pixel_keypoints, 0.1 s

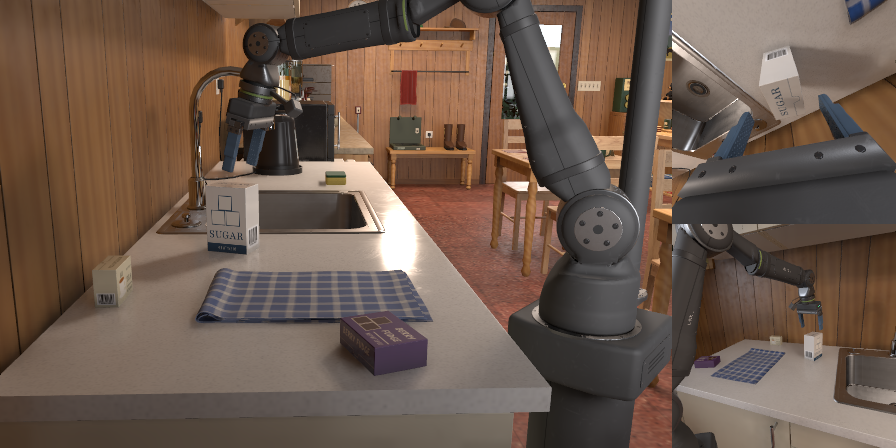R -183 -119 1196, -26 92 29, -30 21 -93, 93. Camera 330, 1 -97 -23

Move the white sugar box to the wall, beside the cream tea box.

R417319501416405501390415501
